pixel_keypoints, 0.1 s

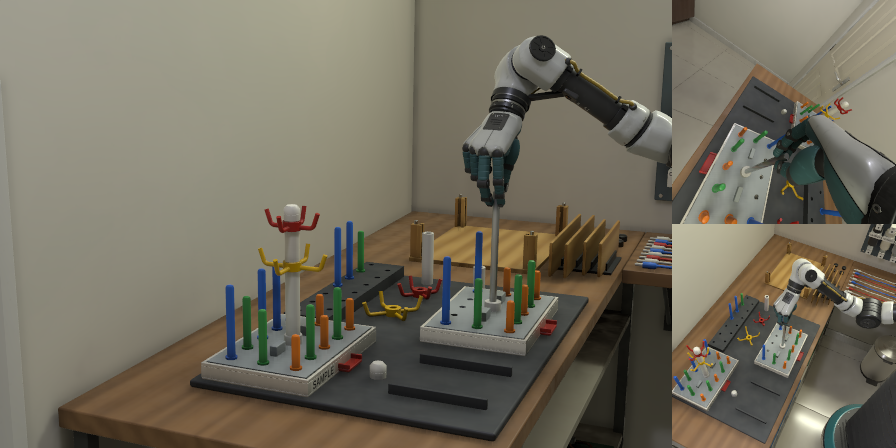R 263 -44 1609, 0 98 22, -56 18 -81, 2, tips 13 39 124, 24 54 125, 7 57 126, -10 40 59, -21 39 54. Base. Camera 541, 0 -98 -22

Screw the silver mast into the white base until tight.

R663349500664458497656459502t503511496i498495498m500492497r500501498l500501499 B500500500
